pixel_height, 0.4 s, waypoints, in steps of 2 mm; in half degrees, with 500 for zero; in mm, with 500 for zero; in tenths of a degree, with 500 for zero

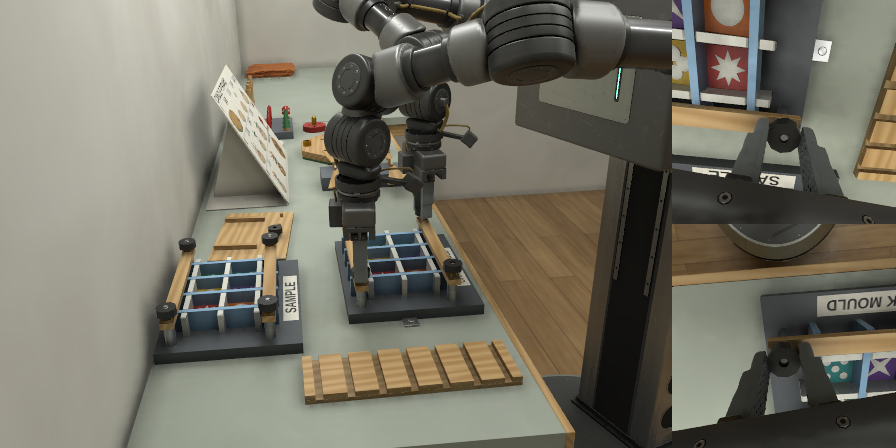R 147 458 1151, 0 100 0, 23 0 -97, 29. L 21 460 908, 0 100 0, -4 0 -100, 29. Base. Camera 1304, -1 39 92, 100 4 0

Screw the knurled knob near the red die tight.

R422209421500501501488 L360267422500500500488
